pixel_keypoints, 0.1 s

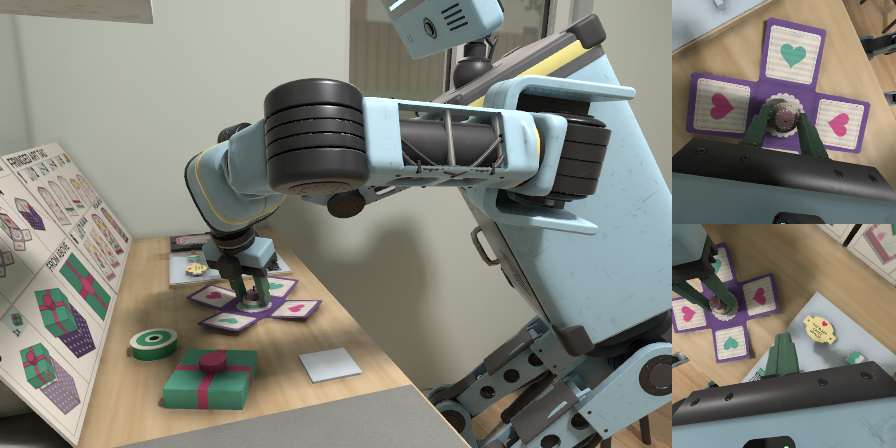R -233 27 930, -13 97 -18, -95 -7 30, 0. L -148 129 817, 13 81 57, 93 10 -36, 39. Base. Camera 337, 1 -97 -23

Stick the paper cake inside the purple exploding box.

R396435500 L400527500430609501404602499
